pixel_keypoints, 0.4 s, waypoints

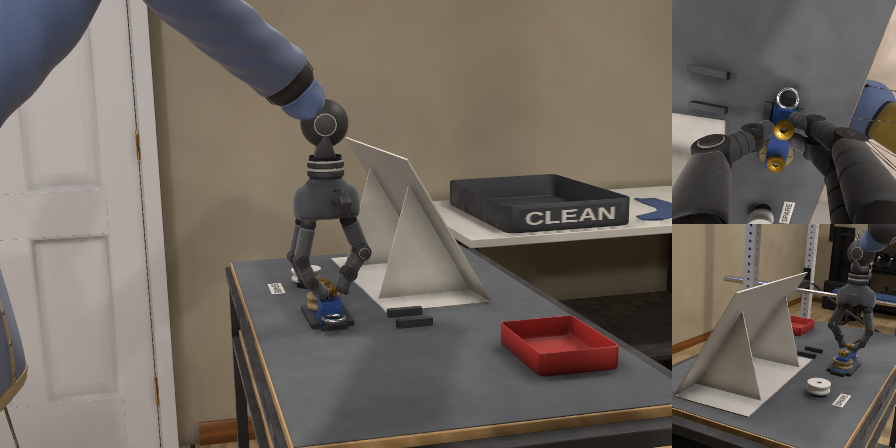R -12 98 1439, 3 98 19, -95 8 -32, 18, tips 0 -24 177, 15 15 178, -15 16 178. Camera 464, -3 -98 -20

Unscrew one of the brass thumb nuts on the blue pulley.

R490479500507586494478586506t500496500i500505500m500505500
